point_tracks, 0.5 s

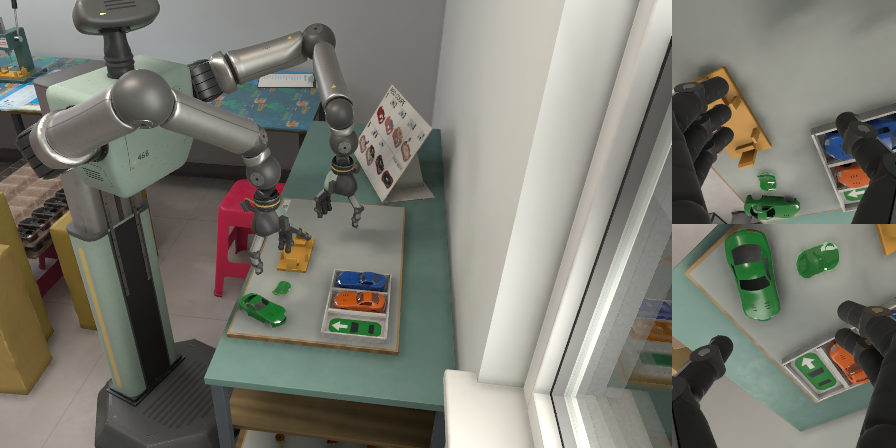R -151 81 1358, 4 84 54, 61 -45 65, 84, tips 0 -52 145, 23 50 146, 0 50 147, -23 103 129. L 10 -23 1584, -4 82 57, 82 36 -44, 86, tips 0 53 144, 23 -51 146, 0 -51 146, -23 -51 147. Base. Camera 995, 2 -83 -55
0: (267.9, 214.5, 1.294)
1: (257.9, 267.1, 1.324)
2: (287.2, 246.3, 1.392)
3: (0.000, -0.052, 0.145)
4: (0.023, 0.050, 0.146)
5: (0.000, 0.050, 0.147)
6: (-0.023, 0.103, 0.129)
10: (340.8, 178.2, 1.515)
11: (354.2, 221.4, 1.560)
12: (323.5, 208.4, 1.607)
13: (0.000, 0.053, 0.144)
14: (0.023, -0.051, 0.146)
15: (0.000, -0.051, 0.146)
16: (-0.023, -0.051, 0.147)
base: (0.000, 0.000, 0.000)

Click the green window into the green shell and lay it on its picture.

0: (278.1, 232.5, 1.394)
1: (270.7, 281.5, 1.423)
2: (294.0, 259.9, 1.496)
3: (0.000, -0.051, 0.145)
6: (-0.023, 0.102, 0.129)
10: (330.4, 167.7, 1.551)
11: (335.1, 213.6, 1.581)
12: (323.9, 193.9, 1.662)
13: (0.000, 0.052, 0.144)
15: (0.000, -0.050, 0.146)
16: (-0.023, -0.050, 0.146)
